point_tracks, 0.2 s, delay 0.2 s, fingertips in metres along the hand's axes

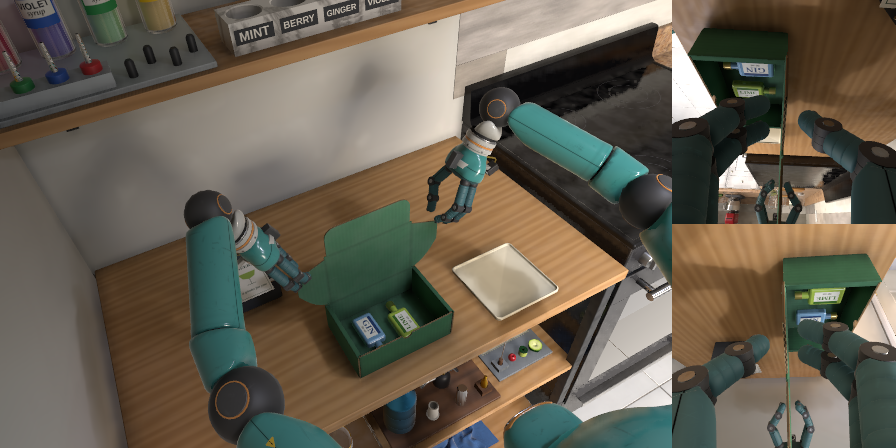R 209 -26 1044, -39 80 45, 44 59 -67, 22, tips 0 -20 145, 12 19 147, -12 19 147. L -75 90 957, 52 45 72, -44 -58 68, 22, tips 0 20 146, 12 -19 147, -12 -19 147. Base. Camera 1799, -8 -73 -68
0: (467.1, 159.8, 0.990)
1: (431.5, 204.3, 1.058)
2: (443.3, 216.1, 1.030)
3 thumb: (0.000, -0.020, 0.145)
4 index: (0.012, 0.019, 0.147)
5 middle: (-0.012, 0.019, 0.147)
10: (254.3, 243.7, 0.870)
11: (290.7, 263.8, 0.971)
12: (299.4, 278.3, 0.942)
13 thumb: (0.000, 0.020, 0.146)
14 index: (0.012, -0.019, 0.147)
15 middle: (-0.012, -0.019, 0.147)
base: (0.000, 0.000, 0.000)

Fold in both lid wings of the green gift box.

0: (458.8, 175.6, 1.005)
1: (426.2, 220.5, 1.069)
2: (433.7, 228.4, 1.050)
3 thumb: (0.000, -0.014, 0.146)
4 index: (0.012, 0.011, 0.147)
5 middle: (-0.012, 0.009, 0.147)
10: (266.4, 252.2, 0.896)
11: (302.3, 273.3, 0.992)
12: (307.8, 282.4, 0.973)
13 thumb: (0.000, 0.012, 0.146)
14 index: (0.012, -0.011, 0.147)
15 middle: (-0.012, -0.011, 0.147)
